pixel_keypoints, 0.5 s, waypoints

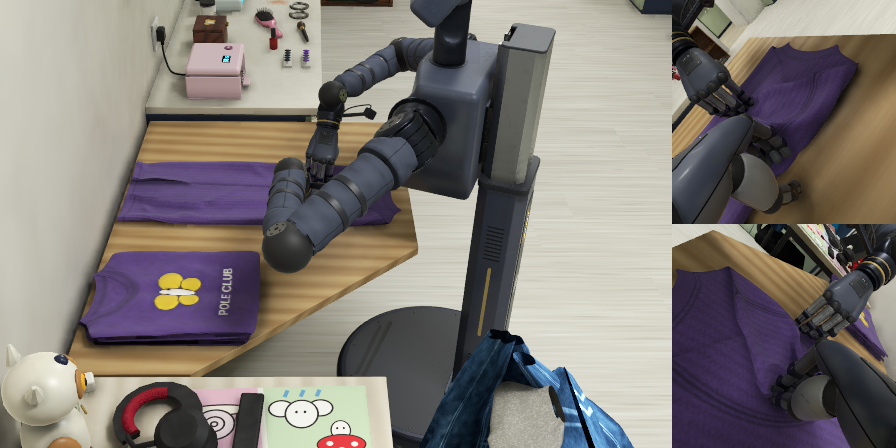R -26 -107 2104, -10 83 55, -12 53 -84, 0, tips 15 40 125, 21 50 126, 4 50 125, -12 47 122, -28 49 109. L -51 -2 1963, -2 81 58, -36 54 -76, 30, tips 15 -25 124, 21 -69 126, 4 -69 125, -12 -70 121, -27 -72 110. Base. Camera 1859, 2 -82 -57

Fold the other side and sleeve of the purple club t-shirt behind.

R494364507490428500489432499t506539478i497478490m501491495r500500500l500501500 L478436502473508500482490503t499501500i501499501m499494503l500500500 B500500499
